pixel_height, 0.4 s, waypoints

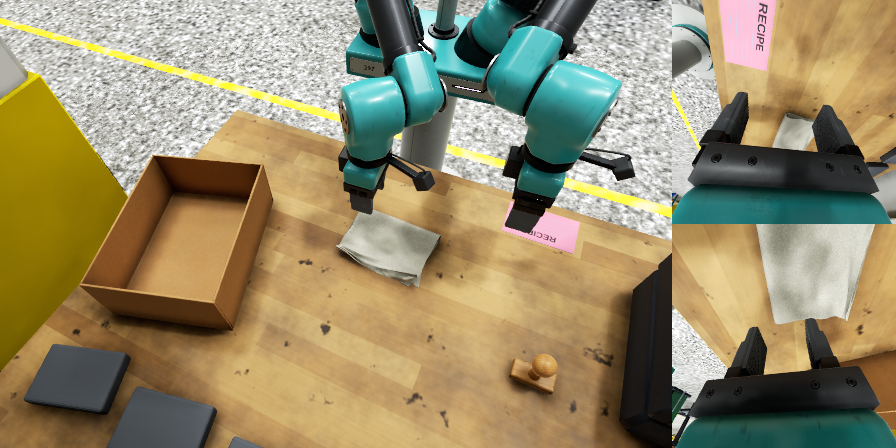R 26 593 483, 0 100 0, -39 0 -92, 50. L 268 538 412, 0 100 0, -39 0 -92, 80. Camera 671, -4 82 58, 100 5 0

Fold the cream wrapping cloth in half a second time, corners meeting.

R360203074496504492484 L497215115502459501483
